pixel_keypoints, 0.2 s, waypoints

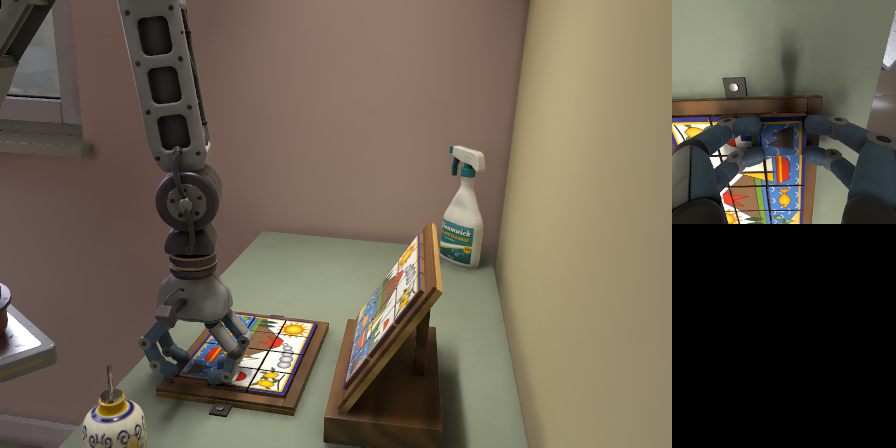R -189 203 818, -3 95 30, -98 -9 16, 42, tips 19 -30 131, 18 28 130, -18 29 131, -18 -29 131. Base. Camera 1242, 4 -95 -31

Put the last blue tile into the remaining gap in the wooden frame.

R359602501383726501343717500t500499500i500501500m500501500r500499500 B500500500
